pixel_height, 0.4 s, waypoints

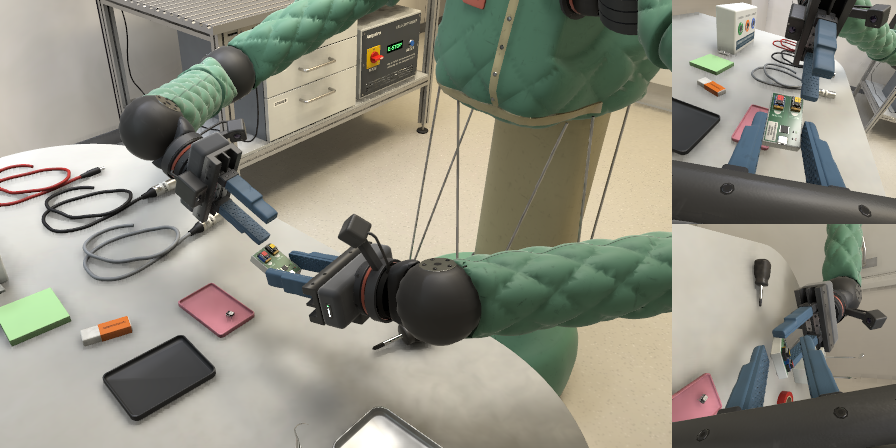R -92 446 668, 74 38 -55, 30 -93 -23, 32. L -56 473 610, -79 24 57, 58 0 81, 34. Camera 577, 0 56 83, 100 -1 0

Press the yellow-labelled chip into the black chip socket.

R252175169500500500500 L214303089489475478466
